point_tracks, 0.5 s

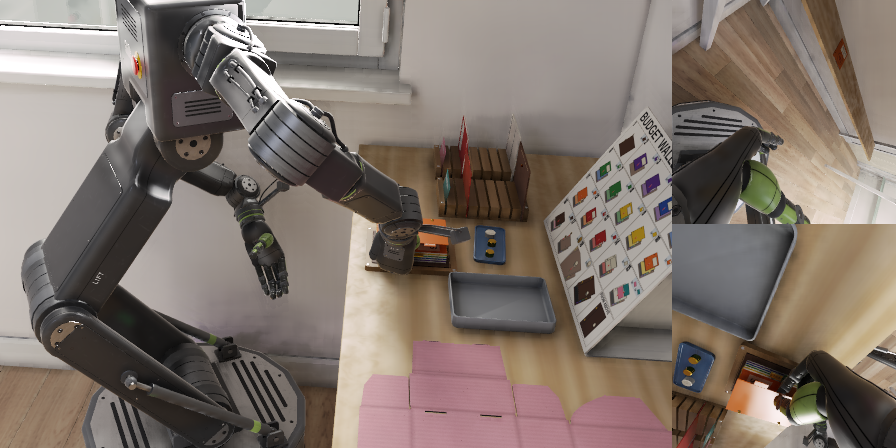R 133 31 1497, 22 -26 94, -22 93 31, 0, tips 15 41 123, 17 53 125, 7 45 63, -10 43 56, -22 42 51. L -147 106 1793, 1 58 -82, -51 -70 -50, 96, tips 15 12 123, 21 -106 124, 4 -106 125, -13 -107 122, -28 -104 102. Base. Camera 1616, 3 -86 -51
0: (398.6, 259.8, 1.384)
1: (409.7, 234.9, 1.494)
2: (407.0, 245.0, 1.500)
3: (0.015, 0.041, 0.123)
4: (0.017, 0.053, 0.125)
5: (0.007, 0.045, 0.063)
6: (-0.010, 0.043, 0.056)
7: (-0.022, 0.042, 0.051)
10: (270.5, 239.0, 1.891)
11: (252.7, 253.4, 1.764)
12: (282.1, 289.1, 1.822)
13: (0.015, 0.012, 0.123)
14: (0.021, -0.106, 0.124)
15: (0.004, -0.106, 0.125)
16: (-0.013, -0.107, 0.122)
17: (-0.028, -0.104, 0.102)
base: (0.000, 0.000, 0.000)

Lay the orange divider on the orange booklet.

0: (399.4, 242.1, 1.372)
1: (409.4, 237.3, 1.490)
2: (406.7, 248.0, 1.490)
3: (0.015, 0.039, 0.123)
4: (0.017, 0.055, 0.125)
7: (-0.021, 0.042, 0.051)
10: (270.5, 239.0, 1.891)
11: (252.7, 253.4, 1.764)
12: (282.0, 289.1, 1.822)
